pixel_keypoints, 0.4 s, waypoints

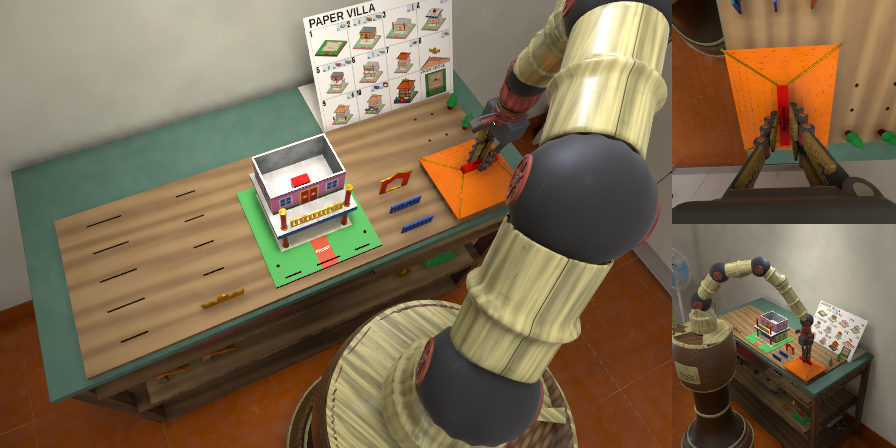R 357 -156 1109, -5 46 88, -42 -81 40, 16. Base. Camera 984, 6 -47 -88

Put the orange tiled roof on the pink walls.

R672311406655374416648361414 B500500500
